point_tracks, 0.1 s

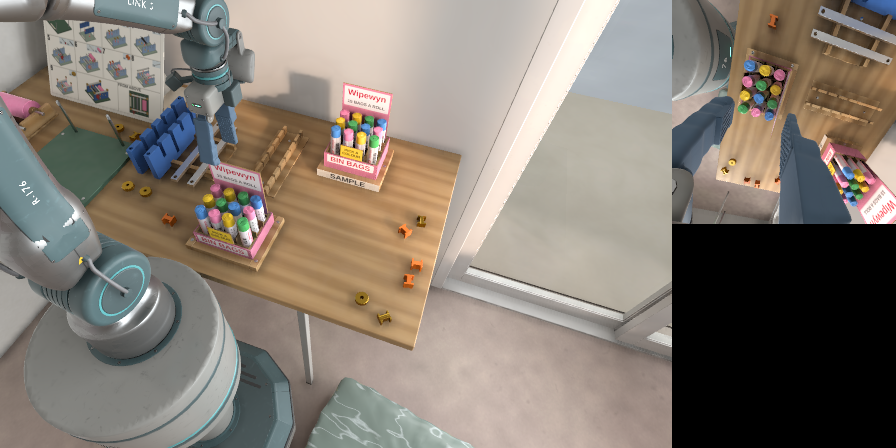R -221 -174 823, -2 59 81, 33 -76 56, 60. Base. Camera 827, 2 -59 -80
0: (213.9, 87.0, 0.726)
1: (217.1, 150.6, 0.800)
2: (236.1, 125.7, 0.845)
base: (0.000, 0.000, 0.000)

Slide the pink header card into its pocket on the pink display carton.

done
